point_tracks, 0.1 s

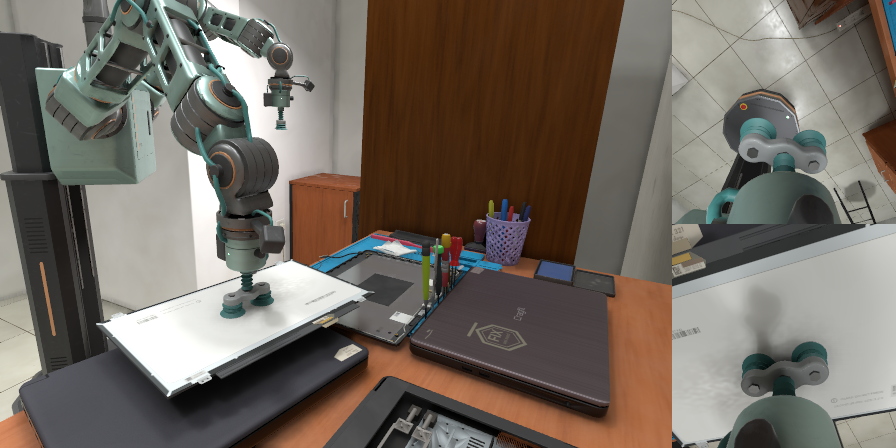R -120 112 557, -3 96 28, -68 19 -71, 0. L -156 -269 1159, -2 96 27, 22 27 -94, 40. Camera 335, 2 -96 -27
0: (243.9, 220.6, 0.523)
1: (253.0, 302.7, 0.564)
2: (240.8, 307.6, 0.550)
10: (279.6, 83.6, 1.127)
11: (281.1, 128.7, 1.131)
12: (279.1, 127.7, 1.187)

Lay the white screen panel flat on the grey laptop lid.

0: (216.7, 233.6, 0.483)
1: (228.6, 321.1, 0.523)
2: (214.6, 326.7, 0.509)
10: (279.4, 83.6, 1.126)
11: (281.0, 128.6, 1.131)
12: (279.0, 127.6, 1.187)
